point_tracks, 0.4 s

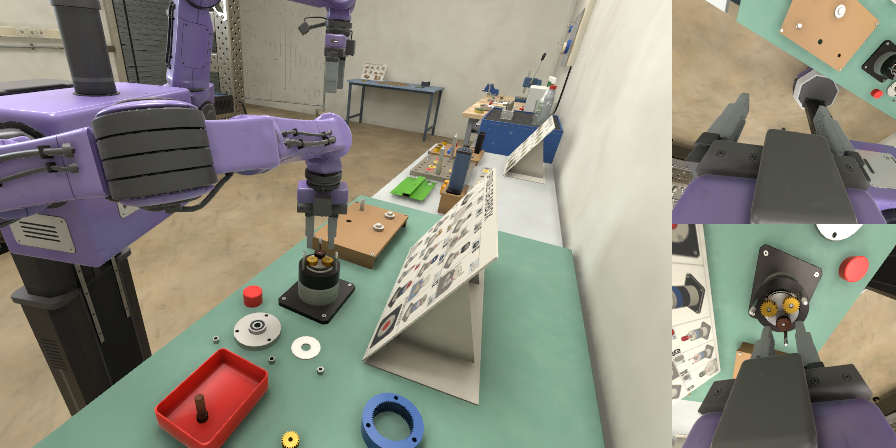R -32 34 713, -6 88 46, -100 -4 -6, 32. L -3 -375 942, -7 88 46, -17 45 -88, 94. Base. Camera 488, 7 -88 -46
0: (322.1, 185.1, 0.658)
1: (332.1, 240.1, 0.715)
2: (306.7, 239.2, 0.711)
10: (336.9, 35.0, 0.887)
11: (330.0, 87.2, 0.892)
12: (337.4, 83.2, 0.992)
base: (0.000, 0.000, 0.000)

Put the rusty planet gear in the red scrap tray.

0: (321.9, 195.5, 0.667)
1: (331.9, 249.0, 0.724)
2: (306.8, 248.2, 0.721)
10: (337.1, 35.0, 0.886)
11: (330.2, 87.3, 0.892)
12: (337.5, 83.2, 0.992)
